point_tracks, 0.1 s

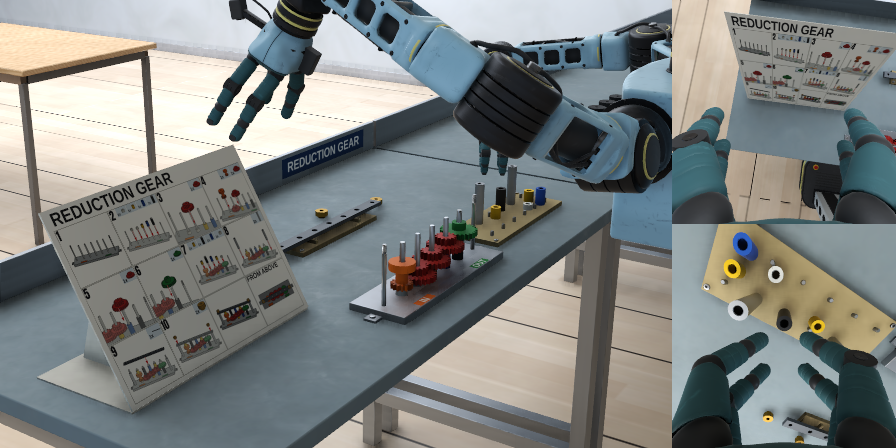R 326 -123 2200, 0 94 33, -8 33 -94, 29, tips 18 -22 131, 19 23 131, -19 23 131, -19 -23 131. L -110 -147 1399, -42 76 50, 45 -30 84, 112, tips 19 66 131, 19 -66 131, -19 -66 131, -19 66 131. Base. Camera 733, 0 -94 -34
0: (494.7, 107.4, 2.161)
1: (491.0, 160.6, 2.224)
2: (492.5, 167.2, 2.177)
3: (0.018, -0.022, 0.131)
4: (0.019, 0.023, 0.131)
5: (-0.019, 0.023, 0.131)
6: (-0.019, -0.023, 0.131)
10: (287.8, 34.8, 1.340)
11: (276.6, 101.6, 1.455)
12: (225.4, 123.0, 1.344)
13: (0.019, 0.066, 0.131)
14: (0.019, -0.066, 0.131)
15: (-0.019, -0.066, 0.131)
16: (-0.019, 0.066, 0.131)
base: (0.000, 0.000, 0.000)

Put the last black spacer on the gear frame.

0: (494.2, 119.7, 2.169)
1: (491.1, 172.4, 2.232)
2: (492.6, 179.2, 2.185)
3: (0.019, -0.023, 0.131)
4: (0.019, 0.022, 0.131)
6: (-0.019, -0.022, 0.131)
10: (287.9, 34.8, 1.340)
11: (276.7, 101.5, 1.455)
12: (225.5, 123.0, 1.344)
